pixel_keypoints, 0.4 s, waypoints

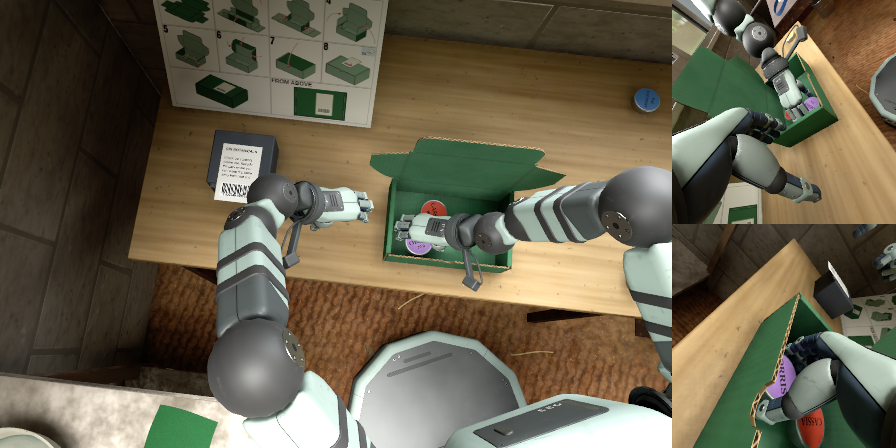R 165 35 1045, -1 23 97, -94 -32 6, 66, tips 13 0 104, 18 79 105, 3 80 105, -11 77 102. L 6 -4 911, -1 23 97, -98 21 -6, 76, tips 12 5 104, 18 -84 106, 3 -84 105, -11 -84 102. Base. Camera 1040, 1 -22 -97

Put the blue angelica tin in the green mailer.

R604489413611523423570502423t500501500i500498500m500499500r500500500 L504467500477504500528487500t500500500i500500500m500501500r500500500 B500500500
